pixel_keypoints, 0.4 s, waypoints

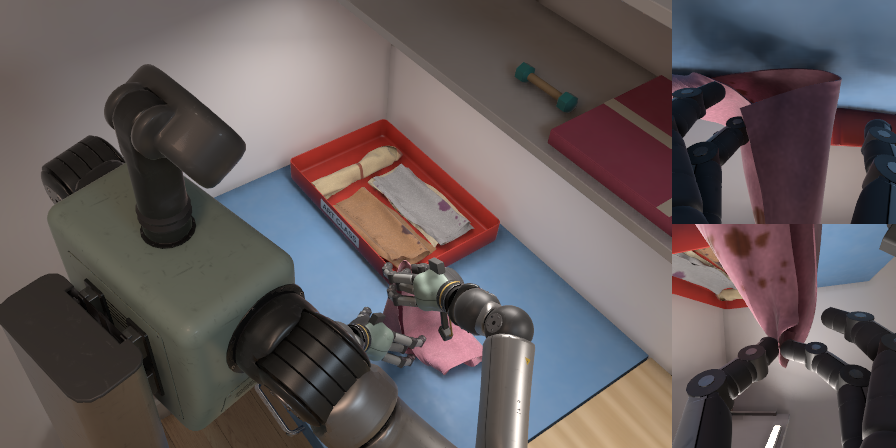R 141 91 1467, -39 -22 89, -90 31 -31, 0, tips 0 -13 146, 23 38 147, 0 5 142, -23 38 147. L 119 224 1578, 52 5 85, -72 -51 47, 79, tips 0 78 144, 23 -54 147, 0 -18 146, -23 -54 147. Base. Camera 1349, 1 -69 -73

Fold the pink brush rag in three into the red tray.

R605598500t500504499i500500500m500493496r500500500 L519667501533640500567683499t500500501i500500500m500500500r500501499 B500500500
